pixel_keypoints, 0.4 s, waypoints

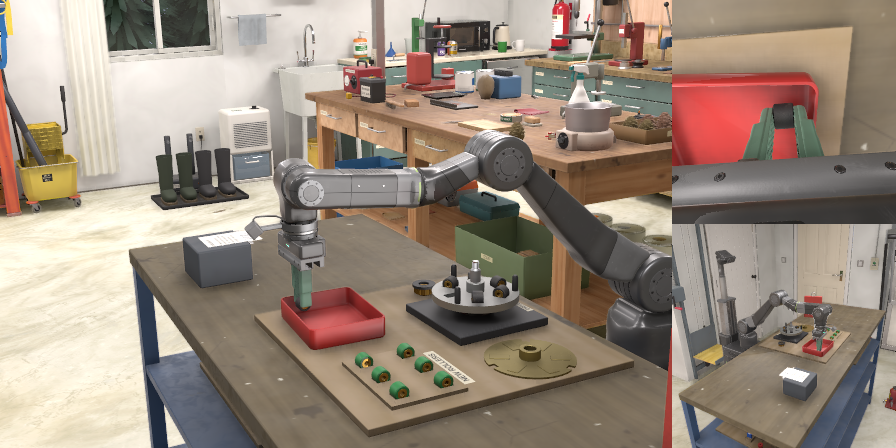R -62 138 1605, 3 96 27, -43 -23 87, 19. Base. Camera 1705, -3 -96 -27

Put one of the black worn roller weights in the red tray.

R464529503471626500461615505 B500500500
